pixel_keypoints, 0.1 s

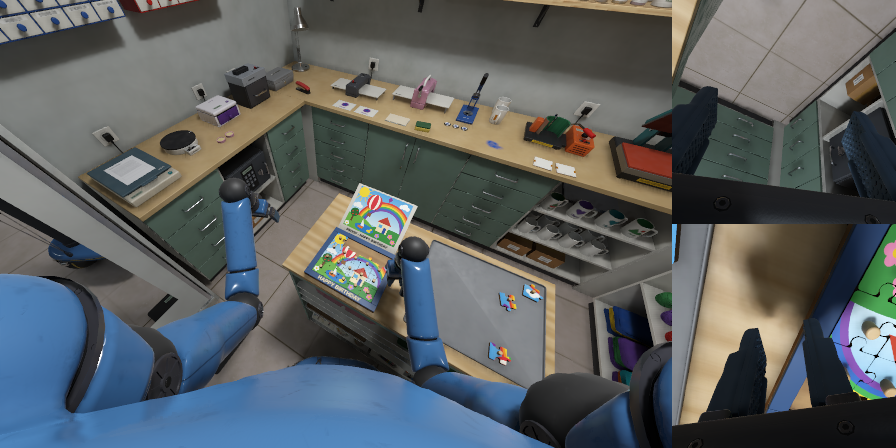R 209 203 790, -1 59 81, -100 0 -1, 30. L -270 -27 832, 4 28 96, -99 -10 7, 94. Base. Camera 822, 0 -59 -81

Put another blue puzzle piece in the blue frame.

R583585462579601473567608461 L414470500 B500500500
